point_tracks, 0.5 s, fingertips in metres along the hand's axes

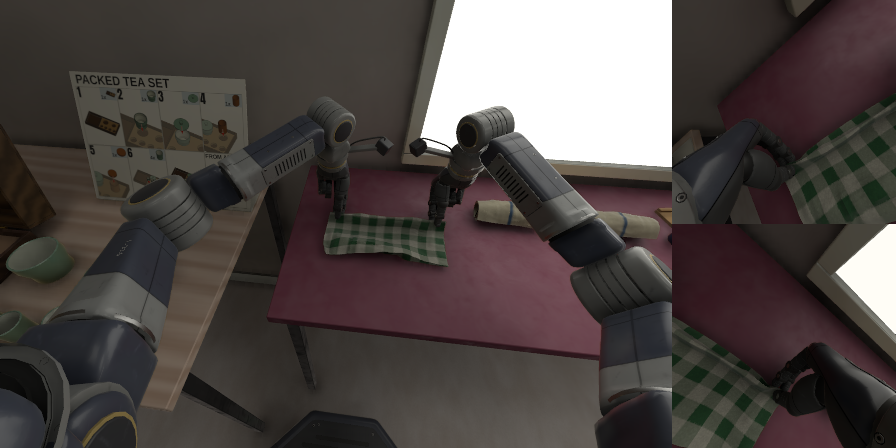R 238 -13 655, -5 92 38, 10 -37 92, 0, tips 15 35 125, 25 49 125, 7 50 125, -10 43 56, -22 42 51. L 6 -31 672, -5 92 38, -10 37 -92, 0, tips 15 -36 125, 23 -51 126, 7 -51 126, -11 -43 56, -22 -42 51. Base. Camera 1285, 0 -67 -75
0: (445.7, 167.0, 0.610)
1: (436.5, 219.2, 0.645)
2: (434.5, 216.3, 0.664)
3 thumb: (0.015, 0.035, 0.125)
4 index: (0.025, 0.049, 0.125)
5 middle: (0.007, 0.050, 0.125)
6 ring: (-0.010, 0.043, 0.056)
7 little: (-0.022, 0.042, 0.051)
10: (340.3, 160.6, 0.627)
11: (337.1, 211.8, 0.663)
12: (337.8, 209.1, 0.682)
13 thumb: (0.015, -0.036, 0.125)
14 index: (0.023, -0.051, 0.126)
15 middle: (0.007, -0.051, 0.126)
16 ring: (-0.011, -0.043, 0.056)
17 little: (-0.022, -0.042, 0.051)
base: (0.000, 0.000, 0.000)

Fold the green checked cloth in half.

0: (444.0, 165.8, 0.623)
1: (435.6, 217.4, 0.655)
2: (433.6, 214.7, 0.674)
3 thumb: (0.017, 0.055, 0.118)
4 index: (0.021, 0.041, 0.122)
5 middle: (0.006, 0.043, 0.121)
10: (340.5, 159.3, 0.640)
11: (337.2, 209.9, 0.672)
12: (338.0, 207.5, 0.691)
13 thumb: (0.017, -0.057, 0.117)
14 index: (0.021, -0.040, 0.121)
15 middle: (0.006, -0.041, 0.121)
17 little: (-0.021, -0.041, 0.051)
